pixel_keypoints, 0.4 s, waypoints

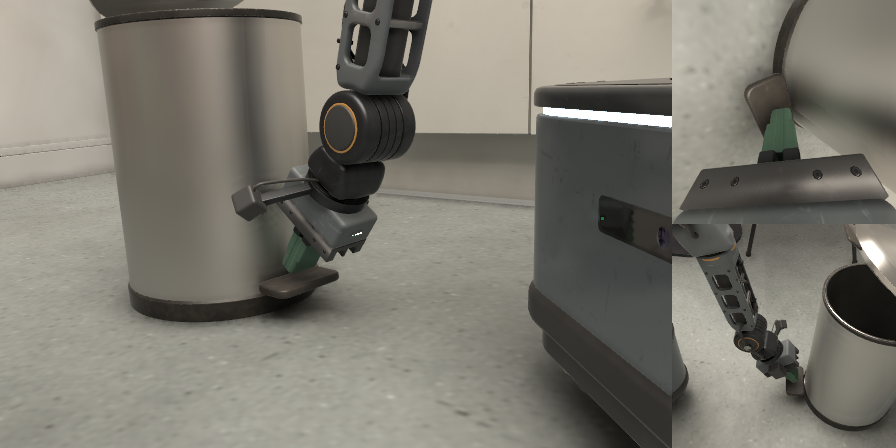R -39 39 713, -37 71 60, -60 -67 43, 0. Camera 259, -5 -97 -22

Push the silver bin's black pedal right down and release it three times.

R515407475489557465459503490
